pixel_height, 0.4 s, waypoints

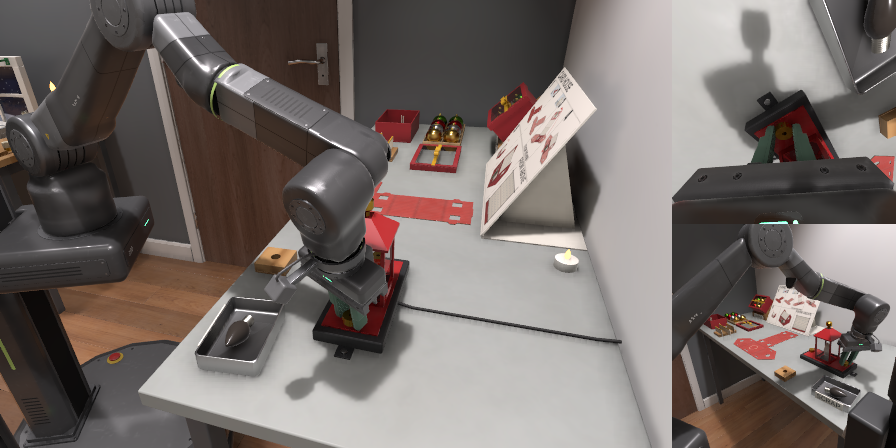R 6 408 493, 10 95 29, -72 -13 69, 24. Base. Camera 451, -2 47 88, 100 4 0

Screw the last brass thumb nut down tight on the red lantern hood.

R350313040500499501512 B500500500
